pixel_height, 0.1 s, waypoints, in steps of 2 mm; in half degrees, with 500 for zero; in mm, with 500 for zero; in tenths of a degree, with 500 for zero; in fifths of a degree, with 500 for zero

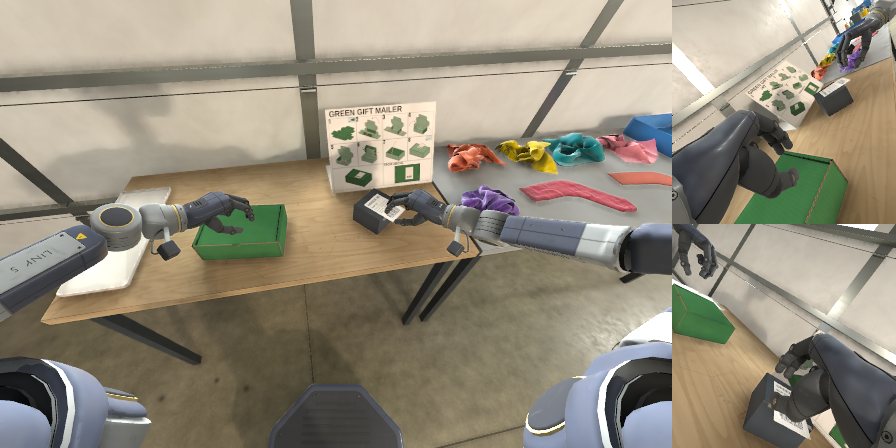R 166 483 454, -52 77 37, -59 -64 50, 26, tips 15 27 124, 24 67 125, 7 68 125, -10 40 66, -21 39 60. L -237 449 395, 37 88 30, -59 47 -66, 26, tips 15 -26 124, 23 -67 125, 6 -67 125, -10 -40 66, -21 -39 59. Base. Head 0 49. Camera 1402, 0 75 66, 100 0 0

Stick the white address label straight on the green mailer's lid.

R405211467513497503499t500500500i500500500m500499500r500500501l500500500 L242222477499500500501t500500500i501500501m500500500r500501500l501500500 B500500500 E504500
